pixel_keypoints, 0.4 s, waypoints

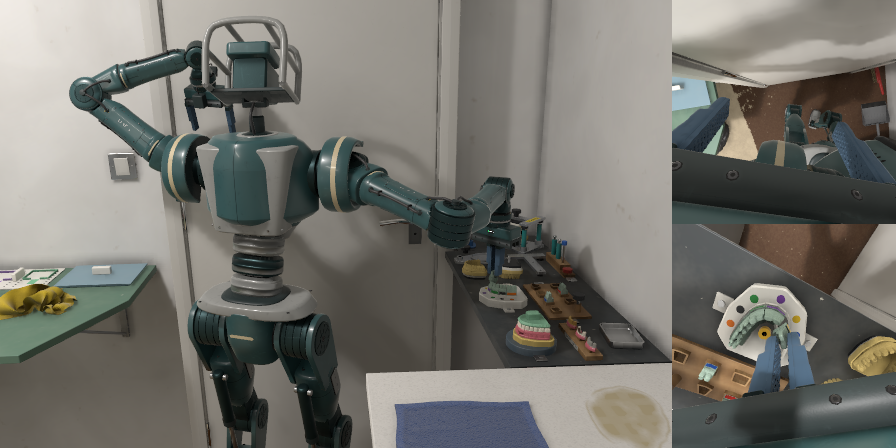R 403 116 1487, 3 96 29, -65 -20 73, 10. L -344 -271 1648, 8 82 57, 93 14 -33, 110. Base. Camera 632, -3 -96 -29

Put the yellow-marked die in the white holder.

R659504501660573504653569499 L369295500 B500500500
